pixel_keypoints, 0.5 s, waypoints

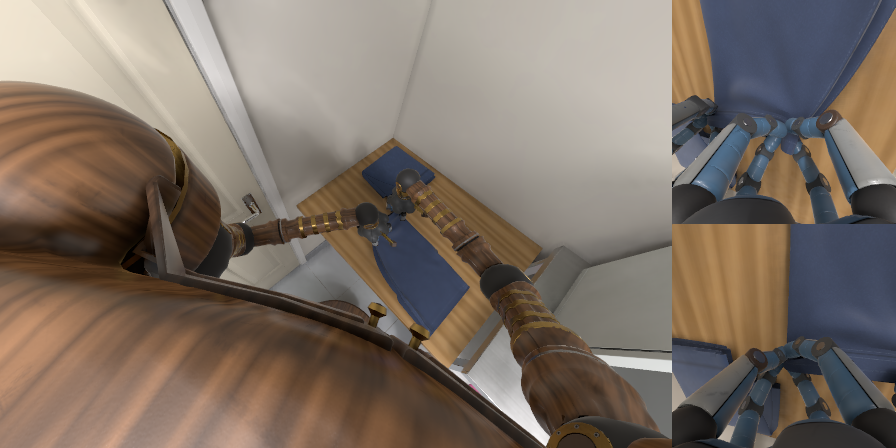R 303 -62 1042, 19 32 93, -98 0 20, 0, tips 0 -3 178, 12 -1 175, -1 15 175, -12 1 175. L 181 32 994, 29 22 93, -4 98 -22, 8, tips 0 15 175, 8 1 170, 4 -12 173, -13 -1 173. Base. Camera 971, 0 -44 -90

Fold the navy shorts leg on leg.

R564460502565476502560476502t500527479i469501477m501467476r533500474 L534498502538509504538505501t500481487i480499485m496527480r527500480 B500500500
